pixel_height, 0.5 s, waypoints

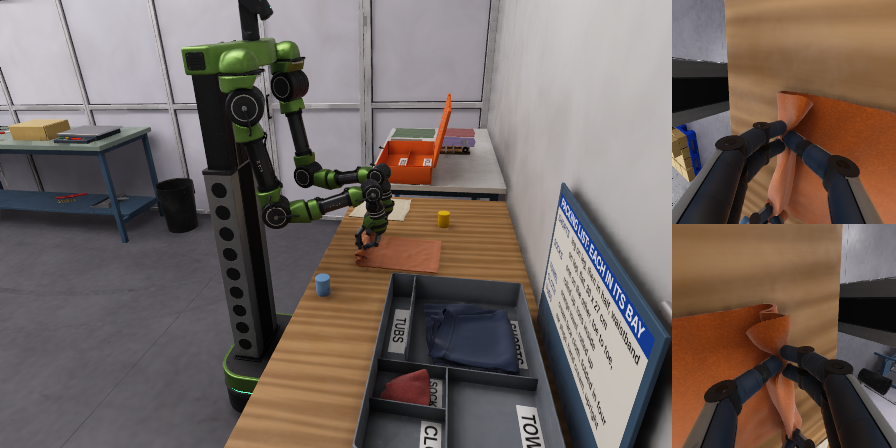R 65 787 1476, -42 88 20, -85 -46 25, 0, tips 0 -10 145, 12 4 146, -12 4 147. L 103 787 1624, -47 88 2, 87 46 -16, 0, tips 0 8 146, 12 -6 147, -12 -5 148. Base. Camera 849, -2 42 91, 100 5 0

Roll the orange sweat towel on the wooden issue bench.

R369250041507500524500t500526485i500481490m500479489 L376232041504500524500t500472483i500521488m500524487 B500500500
